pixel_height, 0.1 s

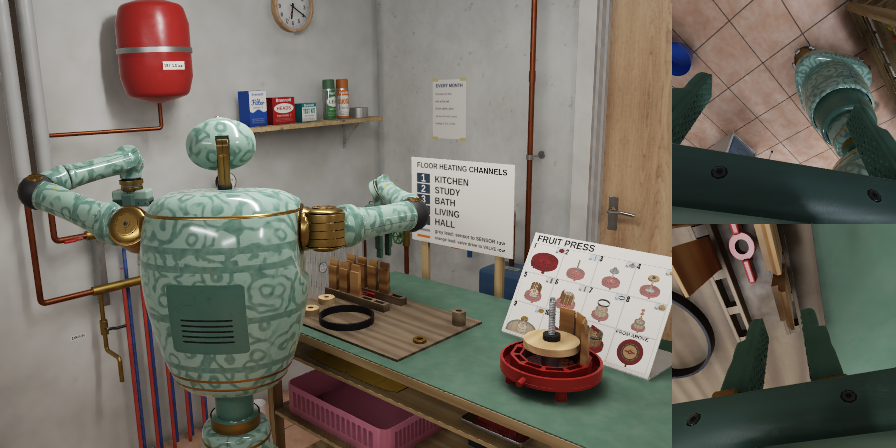R 136 548 2036, 0 100 0, 74 0 67, 28. L -619 418 1925, 0 100 0, 99 0 -11, 110. Base. Camera 714, -1 21 98, 100 3 0

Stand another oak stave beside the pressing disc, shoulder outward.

R383252166 L135228295 B500500500
